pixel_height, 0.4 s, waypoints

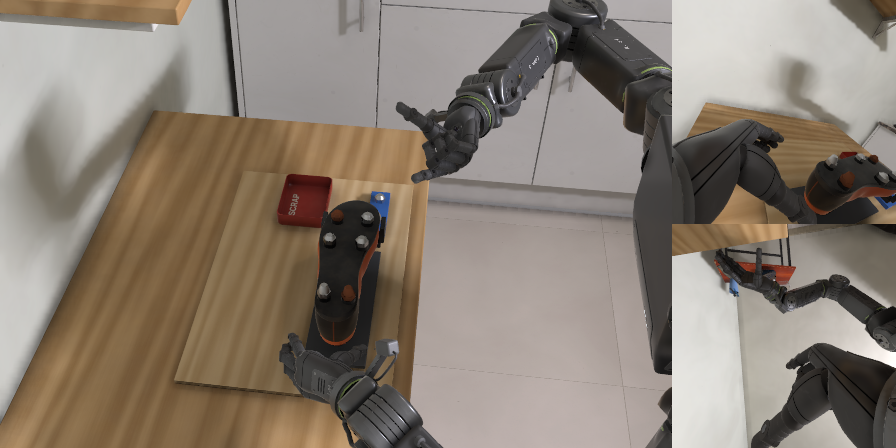R 93 678 874, -76 -50 -42, 17 46 -87, 60, tips 13 -11 103, 13 88 104, 5 37 62, -8 34 56, -18 33 50. L -15 949 769, 13 47 87, 99 0 -15, 81, tips 13 10 103, 18 -89 104, 3 -89 105, -11 -90 102, -24 -88 86. Base. Camera 1118, 0 68 73, 100 0 0

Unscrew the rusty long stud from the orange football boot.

R362200370371515360501t500500500i500501500m500499501r500500501l501500500 L326345169500499500500 B500500500
